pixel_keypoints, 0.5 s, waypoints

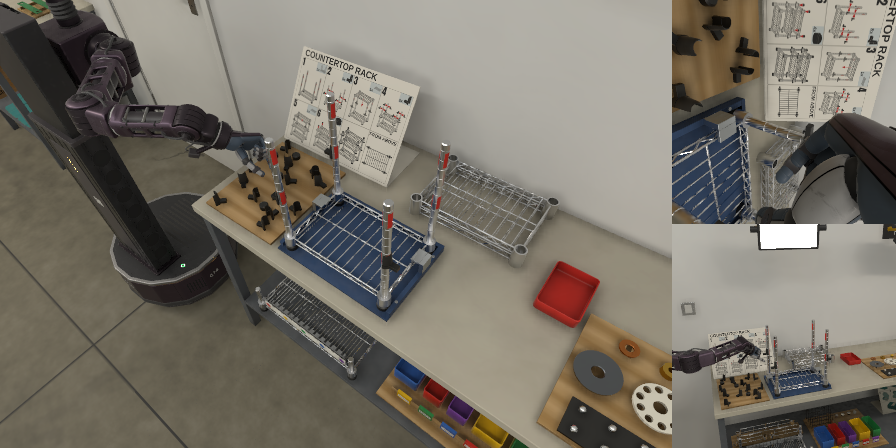R -170 -134 1047, 61 78 15, 53 -54 66, 13, tips 13 21 104, 13 57 105, 6 37 58, -8 34 53, -18 33 48. Base. Camera 934, -6 -64 -76

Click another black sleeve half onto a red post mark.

R401316532433370523437368532t500500500i500501500m500500504r500500502l500500502
